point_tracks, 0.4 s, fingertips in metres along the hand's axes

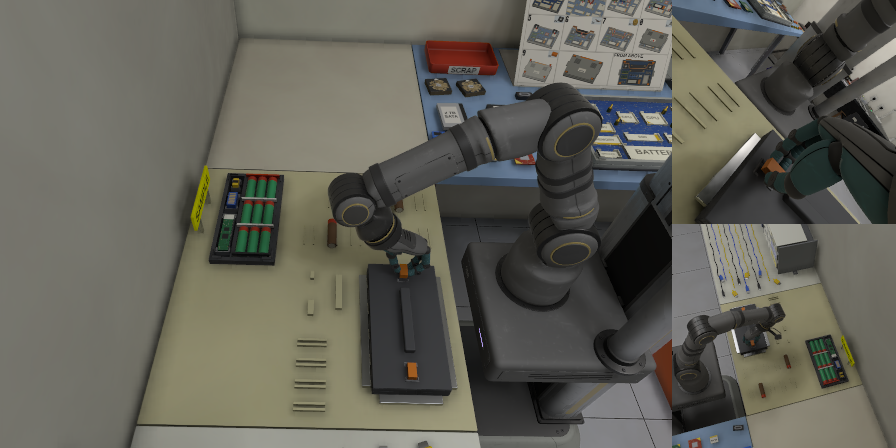R 124 80 862, -3 66 75, 100 1 2, 10, tips 13 27 104, 20 50 105, 5 49 106. Base. Camera 1558, 4 -64 -76
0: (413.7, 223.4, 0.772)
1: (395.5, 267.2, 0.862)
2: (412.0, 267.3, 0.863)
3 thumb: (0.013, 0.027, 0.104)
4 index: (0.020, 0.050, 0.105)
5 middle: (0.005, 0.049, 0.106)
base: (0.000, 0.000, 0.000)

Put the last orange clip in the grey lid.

0: (412.6, 226.1, 0.780)
1: (397.9, 269.9, 0.869)
2: (408.9, 269.9, 0.870)
3 thumb: (0.013, 0.036, 0.101)
4 index: (0.020, 0.046, 0.104)
5 middle: (0.005, 0.044, 0.104)
